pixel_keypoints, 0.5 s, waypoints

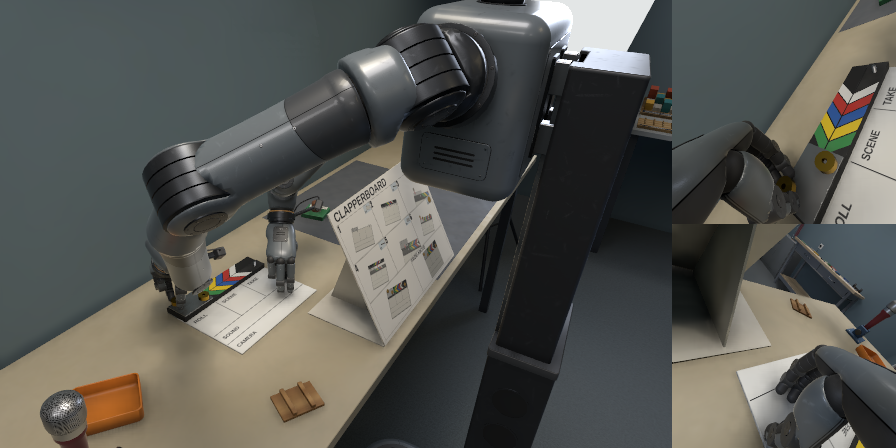R -116 134 1170, -4 87 49, 1 49 -87, 34, tips 17 21 124, 26 72 125, 6 72 124, -13 40 66. L -343 161 1067, -4 88 48, 49 43 -76, 15, tips 17 -30 123, 25 -60 125, 6 -62 124, -13 -40 59. Base. Camera 711, 4 -87 -49

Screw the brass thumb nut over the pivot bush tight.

R451521505452577501451594506t501499500i500500500m500500500r500500500 L334541497337614503343606493t502486496i499509497m500507497r500499498 B500500500
